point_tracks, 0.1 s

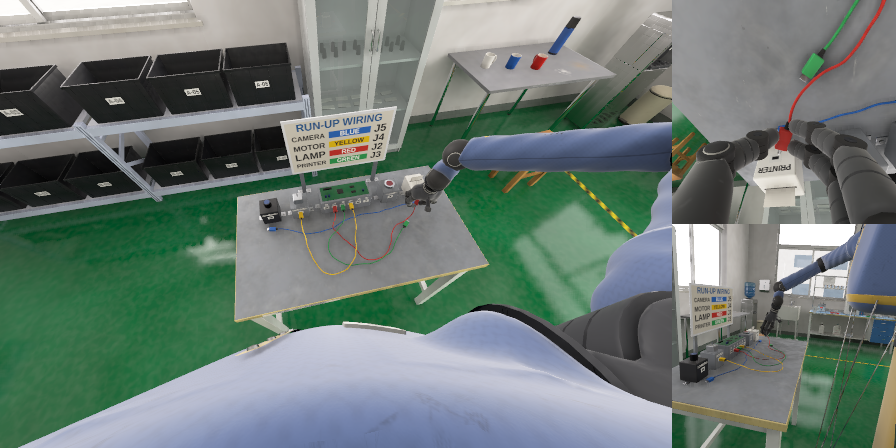R 365 -99 1004, 8 21 97, -99 -10 10, 11, tips 0 -18 177, 15 16 178, -15 16 178. Camera 884, -1 -53 -85
0: (424.7, 191.8, 0.887)
1: (420.0, 201.3, 1.002)
2: (412.8, 200.7, 1.006)
3: (0.000, -0.018, 0.177)
4: (0.015, 0.016, 0.178)
5: (-0.015, 0.016, 0.178)

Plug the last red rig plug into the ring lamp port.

0: (416.6, 190.4, 0.886)
1: (410.6, 202.5, 1.000)
2: (406.2, 202.9, 1.000)
3: (0.000, -0.011, 0.174)
4: (0.015, 0.010, 0.176)
5: (-0.015, 0.012, 0.176)
